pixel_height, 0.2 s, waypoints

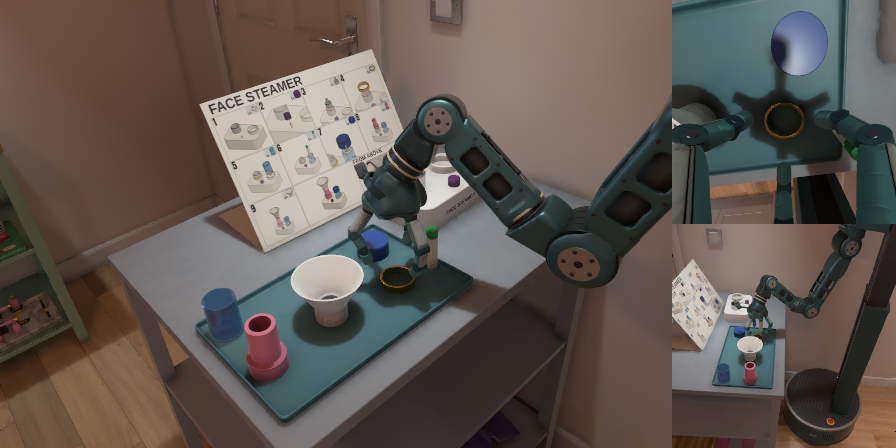R 53 536 712, 0 100 0, 100 0 3, 78, tips 0 -47 152, 41 24 152, -41 24 152. Base. Camera 601, -5 55 83, 100 9 0

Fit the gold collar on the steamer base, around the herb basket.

R395253065500500500499t500500500i499499500m501499500 B500500500
